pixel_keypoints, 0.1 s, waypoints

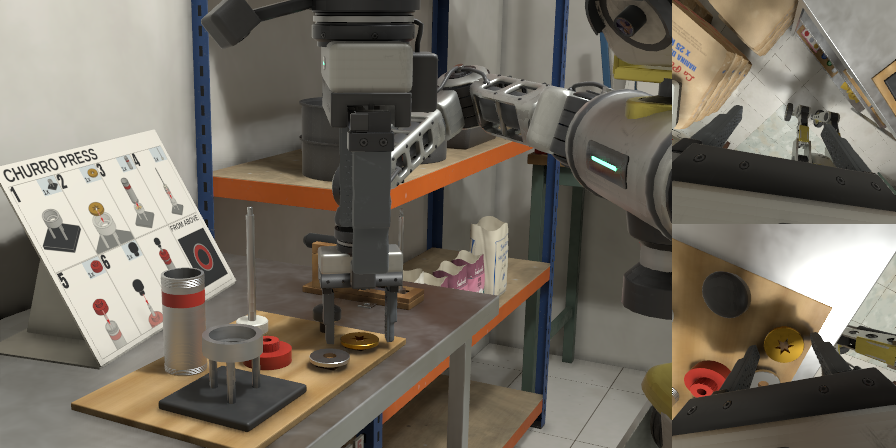R 33 152 1287, 0 97 23, 100 -3 10, 72. L 17 3 602, 0 97 23, -6 -23 97, 110. Base. Camera 1275, 0 -97 -23

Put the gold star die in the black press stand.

R524538499500663500546660499 L526227499 B500500500
